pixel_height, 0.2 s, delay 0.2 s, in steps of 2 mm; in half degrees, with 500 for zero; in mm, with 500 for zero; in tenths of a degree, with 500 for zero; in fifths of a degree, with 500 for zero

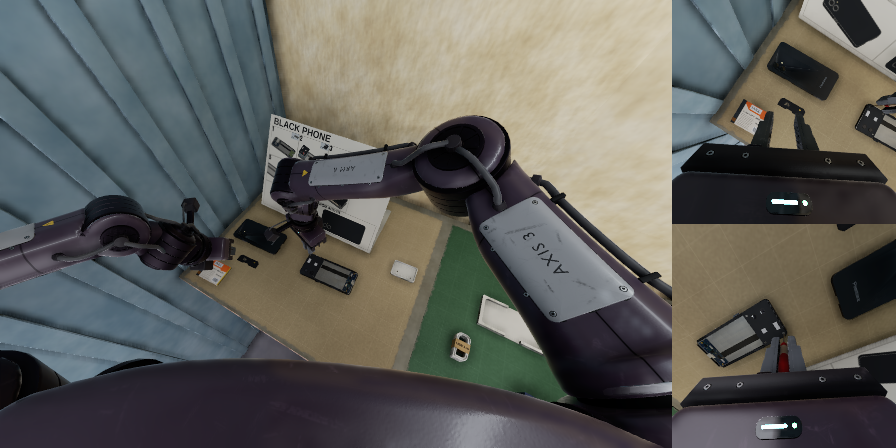R -76 600 350, 0 100 0, -66 0 75, 10. L -286 537 302, 0 89 45, 100 0 0, 30. Base. Head 5 54. Camera 1508, 0 81 59, 100 0 0

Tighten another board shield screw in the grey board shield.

R308248451500535500490 L223250485 B500500500 E501500
